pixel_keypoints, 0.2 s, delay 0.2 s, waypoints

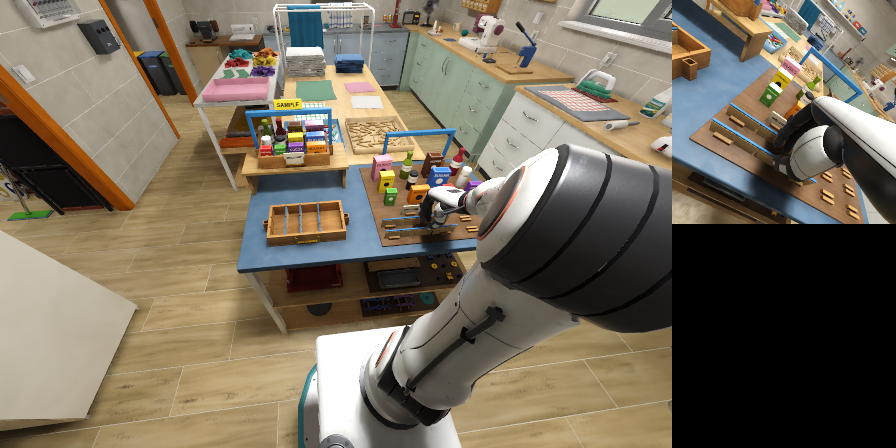R 328 -7 795, -1 59 80, -11 -80 59, 14, tips 21 49 177, 34 84 178, 9 84 177, -14 57 94, -31 55 84. Base. Camera 686, 0 -65 -76

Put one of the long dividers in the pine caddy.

R603464510591503509588492509t500500500i500501500r500501499l500500500 B500500500
